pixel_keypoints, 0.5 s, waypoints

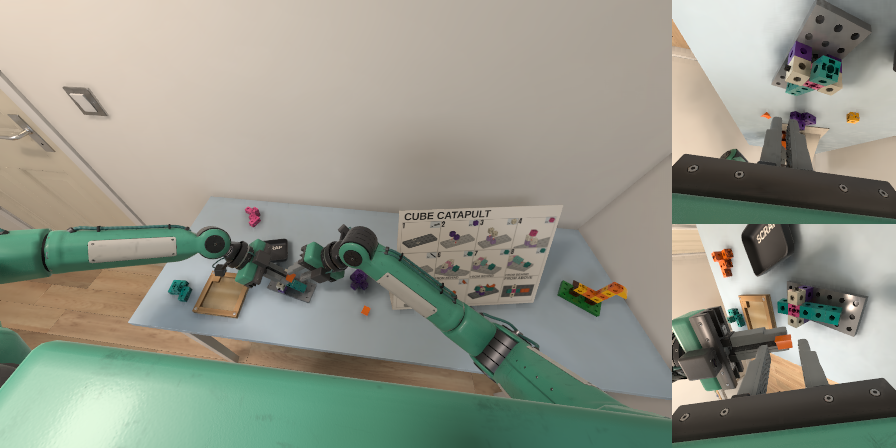R -100 131 641, -71 39 58, 69 52 50, 32. L -140 148 664, 70 51 50, 11 -77 63, 6. Base. Head 6 50. Camera 1486, 0 -64 -77

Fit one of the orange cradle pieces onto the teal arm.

R486557521449571521464582520 L410550499449574495447583503 B500500500
